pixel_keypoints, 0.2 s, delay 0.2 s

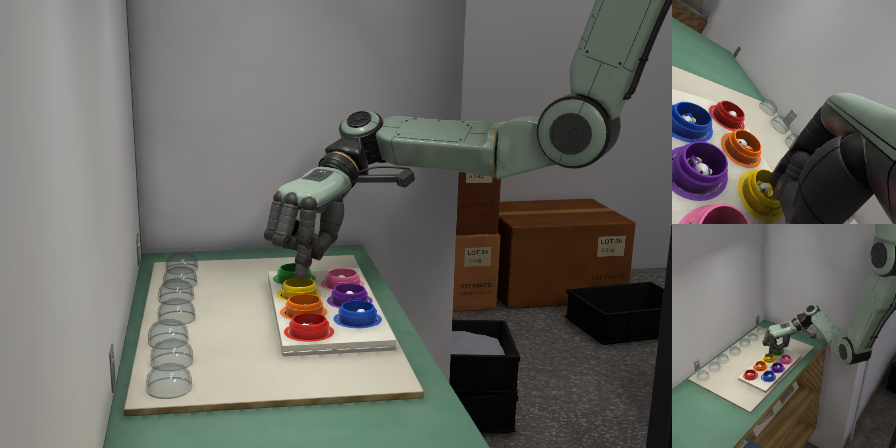R -53 64 1250, -23 97 -8, -50 -19 -85, 0, tips 27 52 97, 24 56 148, 8 53 90, -13 48 80. Base. Camera 464, 1 -96 -27

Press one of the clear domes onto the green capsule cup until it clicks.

R479441502t500501499i500502500m500499500r500500500 B500500500
